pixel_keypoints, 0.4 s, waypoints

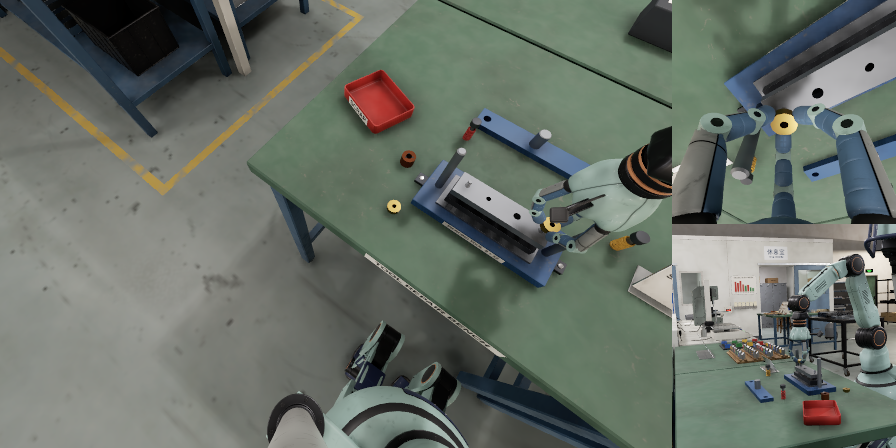R 357 1 469, 0 37 93, 15 -92 36, 21, tips 0 -19 146, 15 10 146, -17 9 146. Base. Camera 534, 0 -36 -93

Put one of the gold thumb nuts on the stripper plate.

R778450511713512514711490503t500513494i483491490m518490490 B500500500
